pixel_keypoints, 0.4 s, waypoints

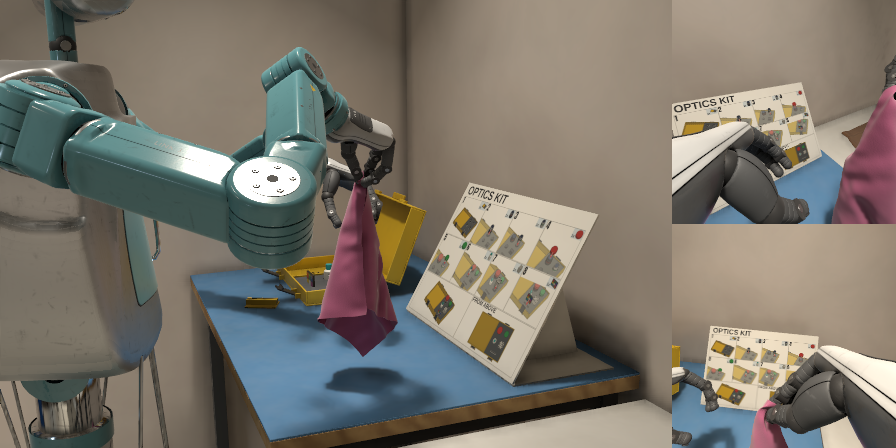R 46 -75 1119, -1 68 73, 100 -4 5, 0, tips 16 38 125, 21 49 125, 5 46 124. L 30 -7 1275, 11 88 -47, -99 6 -11, 40, tips 15 -19 124, 21 -74 125, 4 -74 125. Base. Camera 480, -3 -98 -19

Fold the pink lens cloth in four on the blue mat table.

R531323502522420497535420497t503529487i497481491m500494497 L501474519496546499531541504t500500500i500500500m500500500 B500500500
